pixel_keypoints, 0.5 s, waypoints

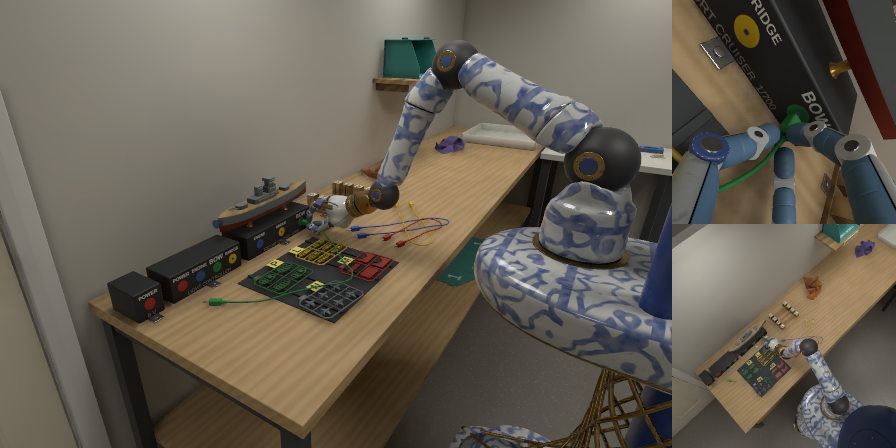R -65 -4 1185, -72 27 64, 27 -74 62, 11, tips 0 -13 147, 11 6 147, -13 8 146. Base. Camera 514, 0 -91 -41

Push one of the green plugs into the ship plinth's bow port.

R504476503472498506475491500t500507498i495498497m507496498 B500500500
